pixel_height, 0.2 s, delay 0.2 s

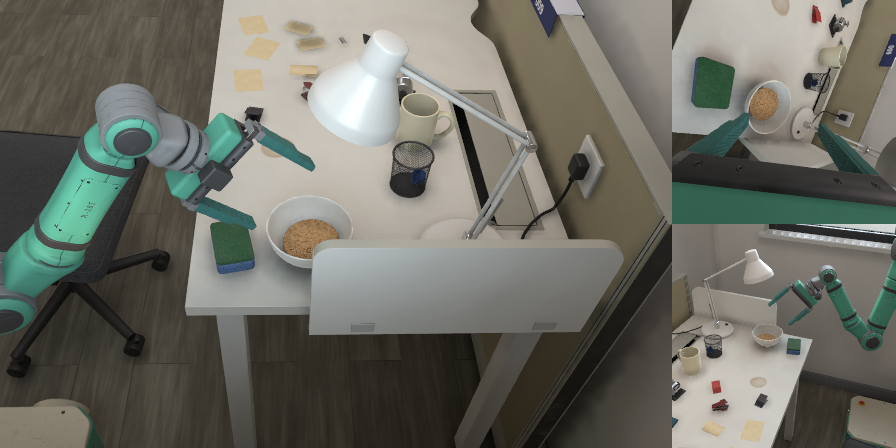R -51 724 711, 65 71 28, 65 -71 27, 128. Camera 895, 4 74 67, 100 -6 0

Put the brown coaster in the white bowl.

done
